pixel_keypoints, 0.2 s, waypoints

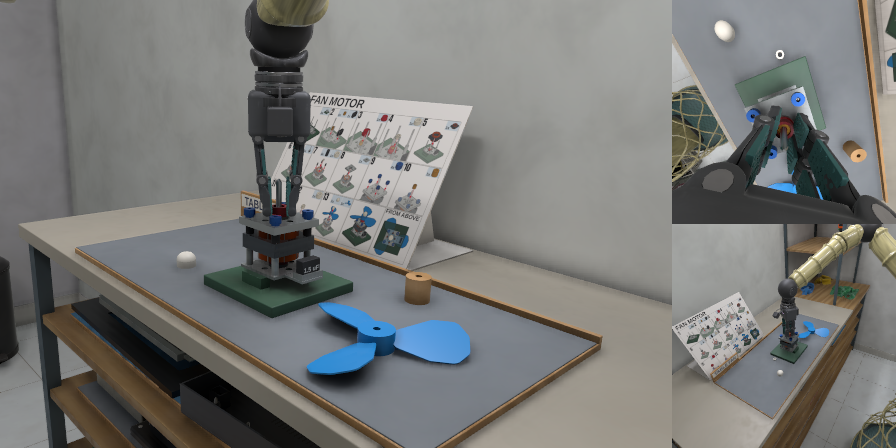R -79 -34 839, -3 96 27, 99 -1 12, 19. Camera 326, 3 -97 -26

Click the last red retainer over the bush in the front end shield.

R444350506431479506454479504
